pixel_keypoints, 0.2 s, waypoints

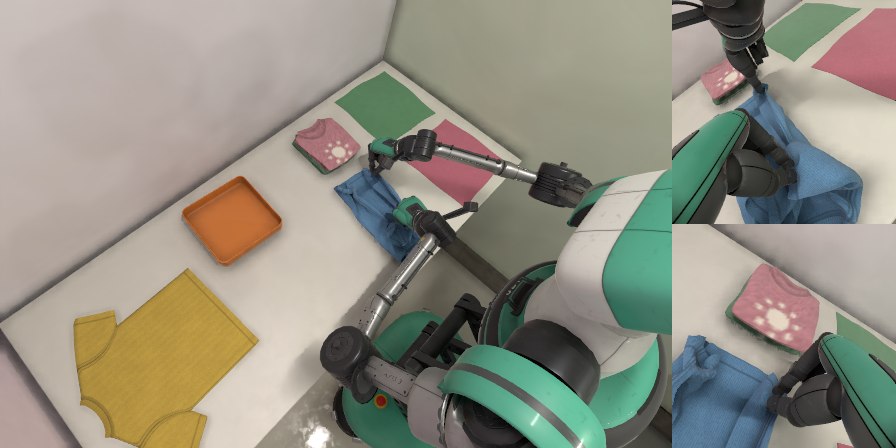R 111 -164 1166, -17 51 85, -61 -73 31, 0, tips 17 35 126, 17 49 125, 6 45 62, -10 43 56, -22 42 51. L 211 -9 1075, 11 36 92, 44 81 -37, 0, tips 14 -40 125, 16 -54 126, 7 -45 62, -10 -43 56, -22 -42 51. Base. Camera 992, 10 -46 -88

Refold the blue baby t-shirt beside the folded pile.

R541382495535424500532417500t499521493i502485493m500500501r500500500l500500500 L572474499575504498569492501t506465483i507534482m500501501r500500500l500500500 B500500500
